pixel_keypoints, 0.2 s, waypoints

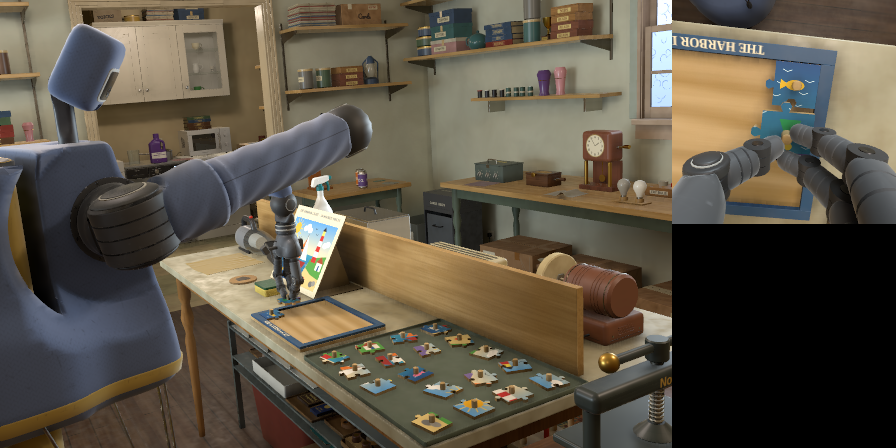R -132 199 2022, 7 98 20, -51 -14 85, 0, tips 0 -11 176, 15 15 178, -15 4 177. Base. Camera 656, -8 -98 -20

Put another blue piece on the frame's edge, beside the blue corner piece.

R450548505455608505452606505t500504498i500495498m500499500 B500500500
